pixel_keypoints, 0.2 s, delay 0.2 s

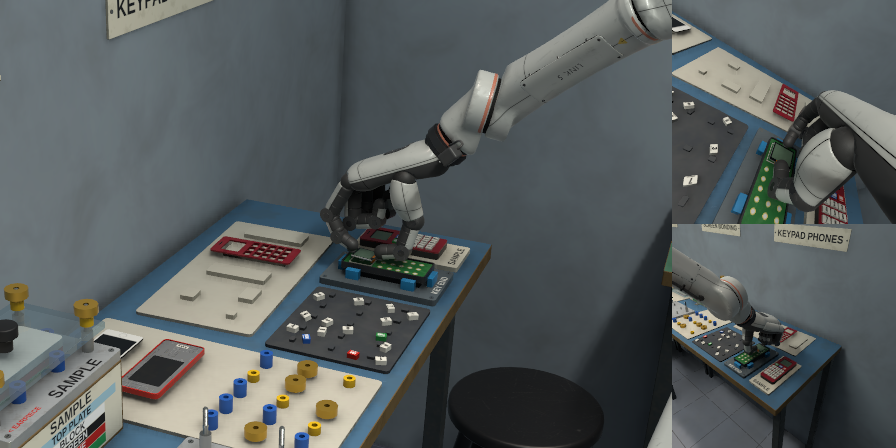R 44 47 1649, -16 94 31, -91 -26 32, 12, tips 24 43 155, 25 91 156, 9 63 91, -14 60 81, -31 59 74. Base. Camera 705, 5 -92 -38

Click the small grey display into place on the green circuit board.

R542431500535550501522544498t500503498i501497499m500500501r500499500l501500500 B500500500
